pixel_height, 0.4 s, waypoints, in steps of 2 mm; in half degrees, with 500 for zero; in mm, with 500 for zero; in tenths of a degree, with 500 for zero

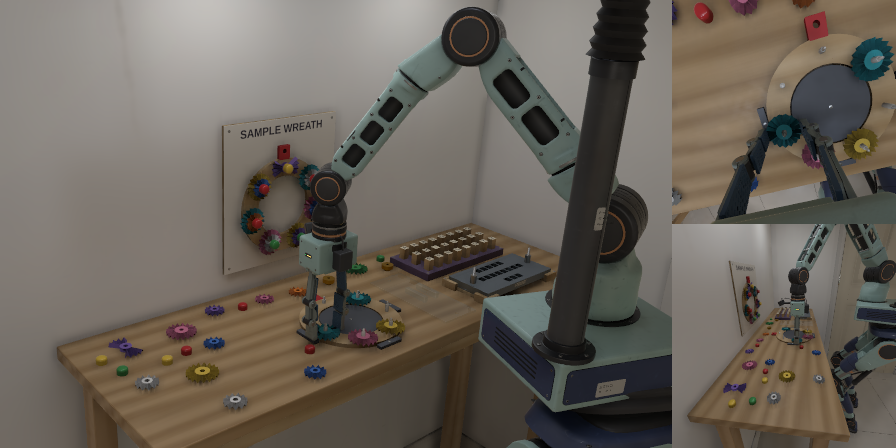R 13 678 1271, 1 100 0, 76 0 65, 54. Base. Camera 1490, 2 35 94, 100 -5 0

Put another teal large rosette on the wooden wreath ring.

R325322406500500500510
